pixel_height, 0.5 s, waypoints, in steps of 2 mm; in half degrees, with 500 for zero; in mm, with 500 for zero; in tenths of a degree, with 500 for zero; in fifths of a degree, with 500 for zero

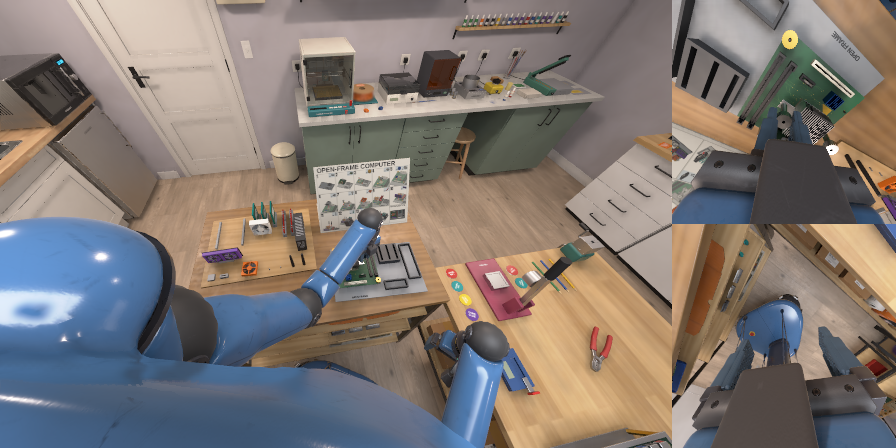R 317 748 96, 0 100 0, 82 0 -58, 94. L 105 761 435, 0 100 0, -85 0 -53, 21. Base. Head 20 52. Camera 1703, 0 79 61, 100 0 0

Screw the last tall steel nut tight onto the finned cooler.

R445355478 L362255471500611500479 B500500500 E499500
